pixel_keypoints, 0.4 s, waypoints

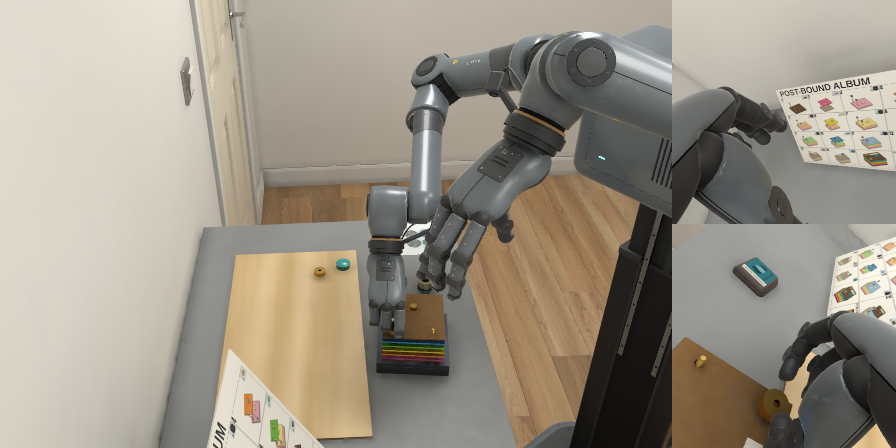R 105 186 1302, 4 81 58, -11 58 -80, 16, tips 17 24 107, 26 69 109, 6 44 75, -13 41 67. L 152 32 800, 3 82 57, 79 -37 49, 96, tips 17 13 122, 29 -106 123, 6 -107 125, -18 -107 121. Base. Camera 1858, -3 -82 -58

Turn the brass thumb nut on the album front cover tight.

R557581500551648496561662503t500500500i500500500m500500500r500500499 L643404500 B500500500
